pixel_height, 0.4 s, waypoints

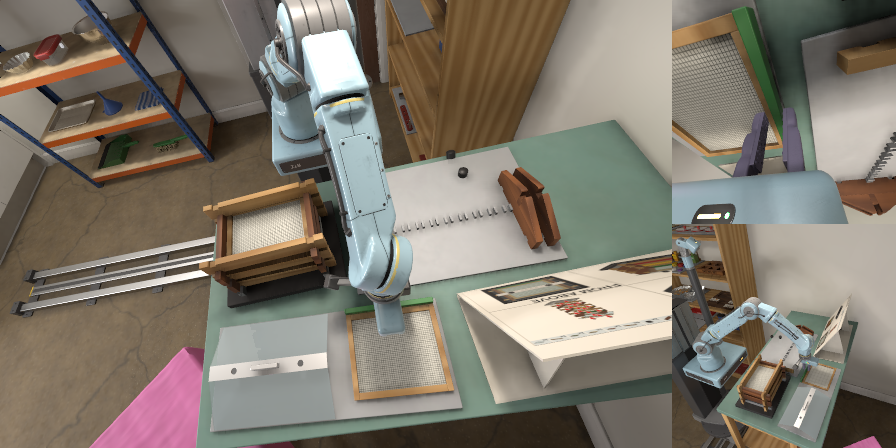R -17 607 171, 1 100 0, -9 0 100, 18. Base. Camera 650, -16 86 49, 98 19 0

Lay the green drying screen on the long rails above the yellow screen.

R386301031499500499482 B500500500
